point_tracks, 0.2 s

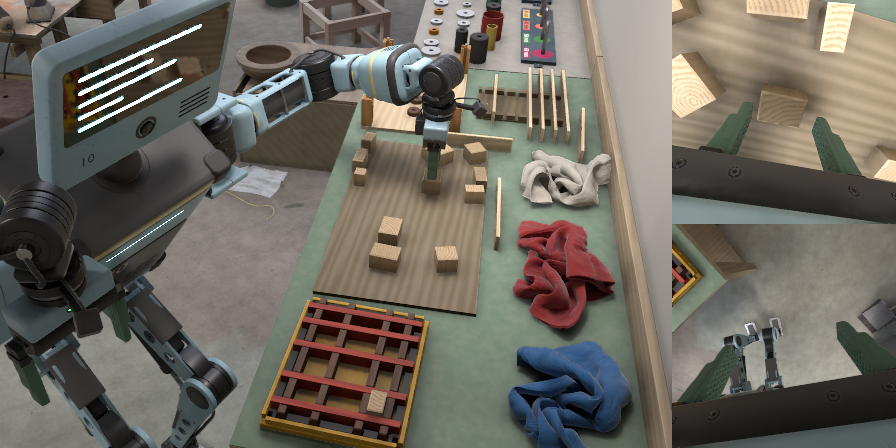R -304 164 853, 1 78 62, -60 50 -62, 110. L 212 -129 1540, 1 79 61, -21 60 -77, 66. Base. Camera 930, -1 -78 -62
0: (56.5, 287.4, 0.779)
1: (124.0, 327.8, 0.894)
2: (34.8, 395.4, 0.813)
10: (437.2, 114.4, 1.467)
11: (430.9, 174.3, 1.507)
12: (435.0, 152.9, 1.574)
base: (0.000, 0.000, 0.000)

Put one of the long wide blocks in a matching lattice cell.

0: (56.5, 287.6, 0.779)
1: (124.0, 328.0, 0.894)
2: (34.7, 395.6, 0.813)
10: (437.1, 116.5, 1.471)
11: (431.0, 176.2, 1.512)
12: (435.0, 154.7, 1.578)
